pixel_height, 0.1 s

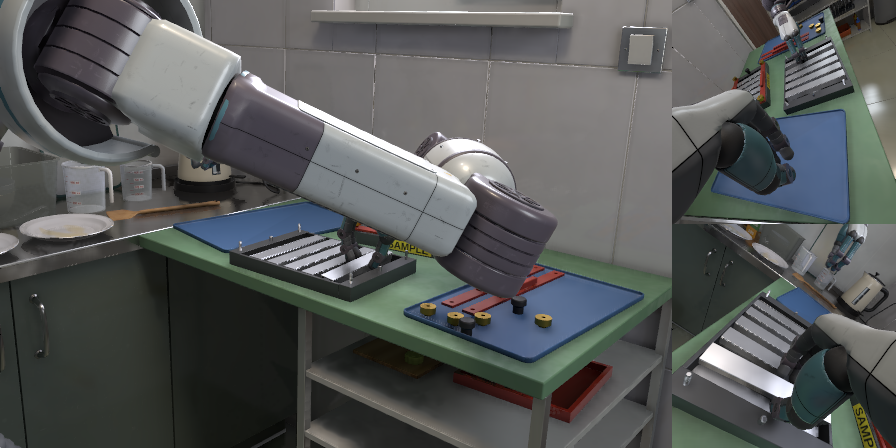R 64 436 1321, -11 99 7, -78 -13 61, 30, tips 21 33 153, 30 83 154, 6 84 155. L -305 313 1630, 0 100 0, -94 1 34, 7, tips 21 -45 153, 30 -72 154, 6 -72 154. Base. Camera 477, 1 27 96, 100 -2 0

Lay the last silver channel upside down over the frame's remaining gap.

R363253046500500500502t500499500i500500500m500500500 L200160165500500500499t500500500i500501500m500500500 B500500500
